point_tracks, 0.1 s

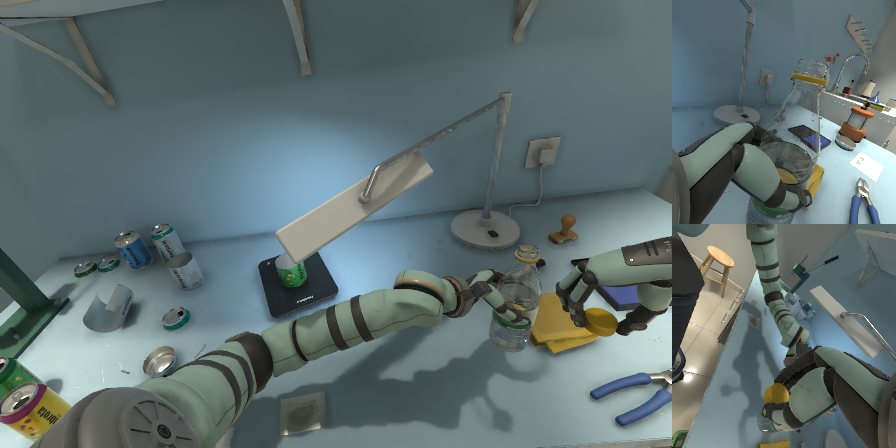R 297 109 353, 13 82 56, -87 -18 46, 24, tips 13 18 104, 18 54 106, 4 55 105. L 314 136 528, 87 49 -3, -35 57 -75, 54, tips 13 -6 105, 17 -74 107, 3 -71 106. Camera 566, -14 -82 -56
0: (641.7, 234.4, 0.285)
1: (622.7, 325.4, 0.342)
2: (573.2, 312.8, 0.363)
3: (0.013, 0.018, 0.104)
4: (0.018, 0.054, 0.106)
5: (0.004, 0.055, 0.105)
10: (457.8, 268.0, 0.532)
11: (522.6, 320.6, 0.500)
12: (518.4, 287.5, 0.555)
13: (0.013, -0.006, 0.105)
14: (0.017, -0.074, 0.107)
15: (0.003, -0.071, 0.106)

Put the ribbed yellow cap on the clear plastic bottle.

0: (657.1, 212.4, 0.276)
1: (625.9, 306.5, 0.337)
2: (592.2, 300.9, 0.348)
3: (0.013, 0.028, 0.103)
4: (0.018, 0.049, 0.104)
5: (0.004, 0.051, 0.103)
10: (475.3, 281.3, 0.503)
11: (543.0, 339.9, 0.469)
12: (542.4, 310.5, 0.510)
13: (0.012, -0.015, 0.105)
14: (0.017, -0.075, 0.107)
15: (0.003, -0.062, 0.105)
